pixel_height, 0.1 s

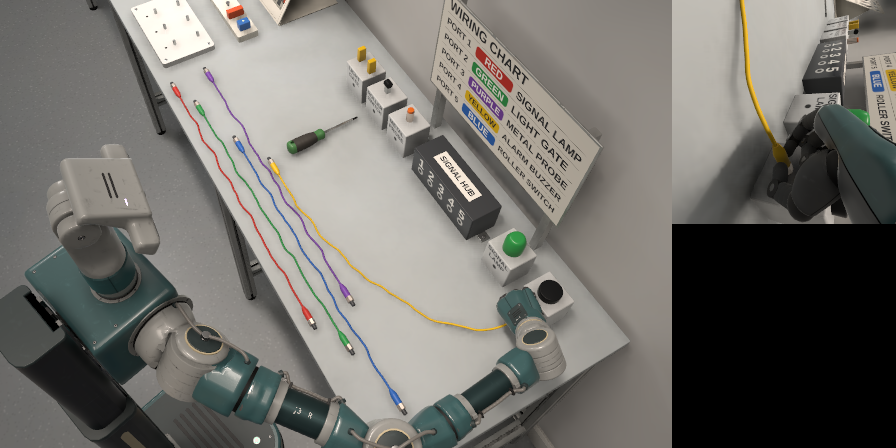R 391 1269 547, 50 80 33, -54 0 84, 2, tips 20 35 107, 18 59 108, 6 45 63, -11 43 56, -22 42 51. Base. Camera 1300, 0 86 52, 100 0 0

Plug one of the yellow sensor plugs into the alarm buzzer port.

R523314031500500500502t501498500i501501500m500500500r500500500l500500500 B500500500
